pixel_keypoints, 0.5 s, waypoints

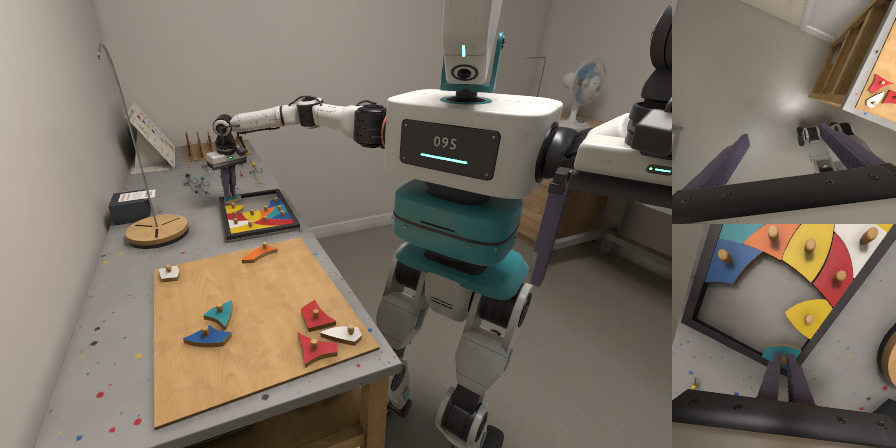R -394 -114 1378, -8 83 55, -74 32 -59, 12. L 300 79 409, 2 89 46, -78 -28 57, 128. Base. Camera 573, -2 -89 -46

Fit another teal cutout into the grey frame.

R390411503396454500391456506 L809455500 B500500500
